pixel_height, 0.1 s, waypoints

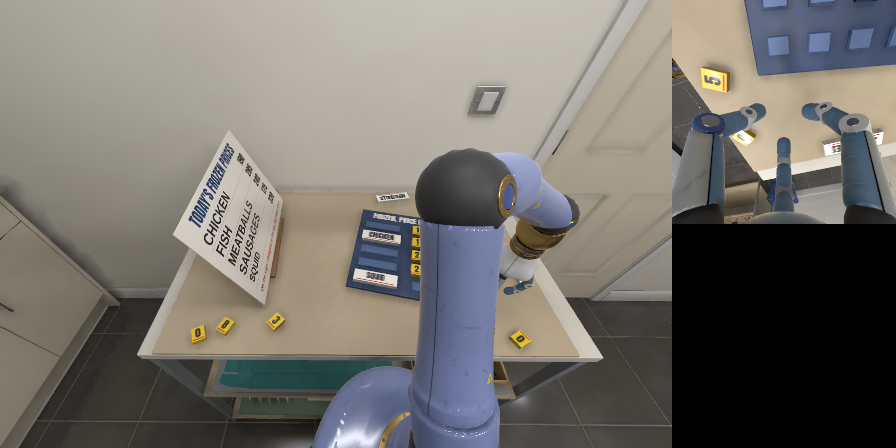R 389 591 368, 0 100 2, 73 -2 68, 48, tips 0 -32 146, 27 16 147, -27 16 146. Base. Camera 681, 0 71 70, 100 0 0

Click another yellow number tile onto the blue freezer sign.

R518313078498440499499t500500501i500499500m501500500 B500500500
